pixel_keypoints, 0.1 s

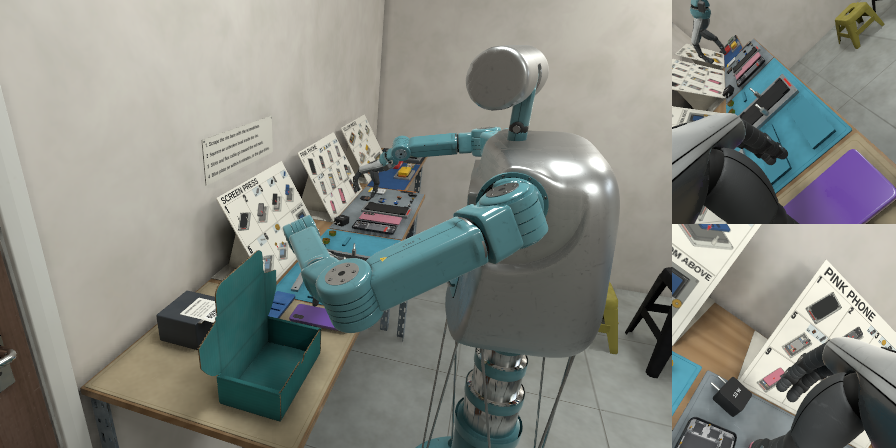R 109 -123 1707, -13 88 45, -82 -36 46, 53, tips 15 14 124, 21 82 126, 4 81 125. L -34 165 1145, -3 92 39, -29 37 -88, 91, tips 15 7 124, 21 -96 127, 4 -101 126. Base. Camera 702, 3 -92 -39

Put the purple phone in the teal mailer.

R524418510524465514511456510t500499500i500499500m500499500 L487532500479614497492580503t500501500i500496498 B500500500
